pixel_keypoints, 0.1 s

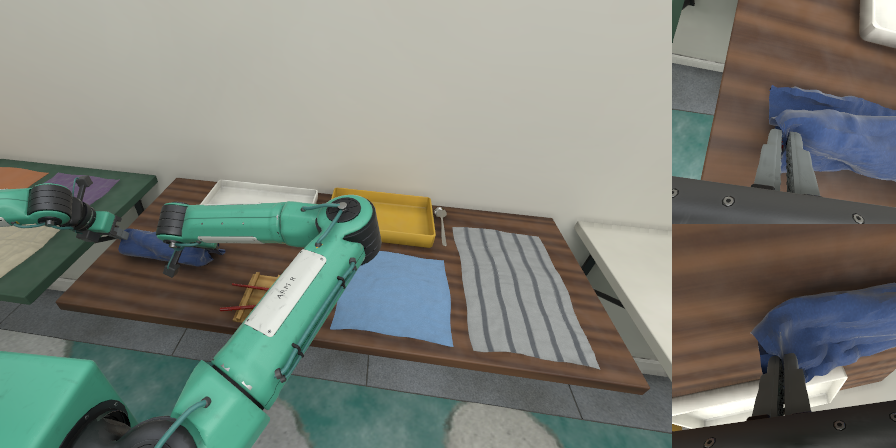R -344 55 920, -8 26 96, -99 -13 -5, 3. L -580 30 942, 15 34 93, 98 5 -18, 6. Base. Camera 698, 4 -78 -62

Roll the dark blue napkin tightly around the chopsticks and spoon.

R358508519377532512365530512 L258482525295515515285513516 B500500500
